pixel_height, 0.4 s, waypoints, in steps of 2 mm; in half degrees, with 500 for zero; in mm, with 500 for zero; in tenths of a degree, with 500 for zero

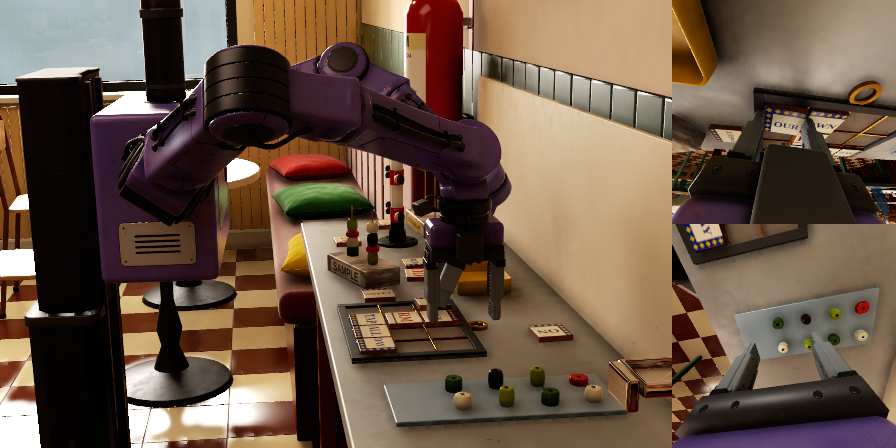R 161 414 1244, 0 100 0, 100 0 8, 72. L 160 506 1604, -40 91 -10, 9 -8 -99, 54. Base. Camera 1296, -1 23 97, 100 2 0

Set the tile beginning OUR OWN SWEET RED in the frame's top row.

R462309441 L435295393500500493495 B500500500
